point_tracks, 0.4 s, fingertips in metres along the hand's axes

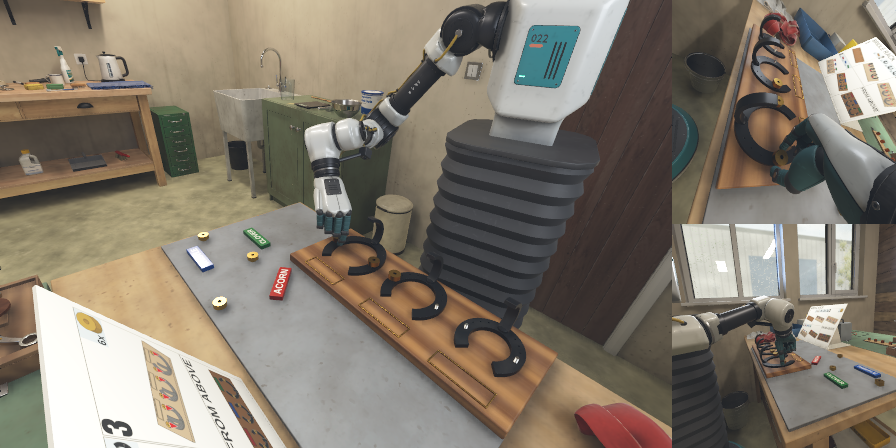R 3 29 744, -5 87 50, 28 49 -83, 16, tips 16 25 124, 16 66 125, 7 45 70, -10 42 62, -21 40 56. Base. Camera 447, 5 -87 -50
0: (339.3, 188.1, 0.684)
1: (334.2, 231.5, 0.759)
2: (338.6, 239.6, 0.729)
3 thumb: (0.016, 0.025, 0.124)
4 index: (0.016, 0.066, 0.125)
5 middle: (0.007, 0.045, 0.070)
6 ring: (-0.010, 0.042, 0.062)
7 little: (-0.021, 0.040, 0.056)
base: (0.000, 0.000, 0.000)

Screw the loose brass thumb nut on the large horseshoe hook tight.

0: (339.4, 188.0, 0.684)
1: (335.1, 232.9, 0.753)
2: (337.9, 238.1, 0.734)
3 thumb: (0.001, 0.034, 0.124)
4 index: (0.030, 0.056, 0.125)
5 middle: (0.007, 0.045, 0.069)
7 little: (-0.021, 0.040, 0.057)
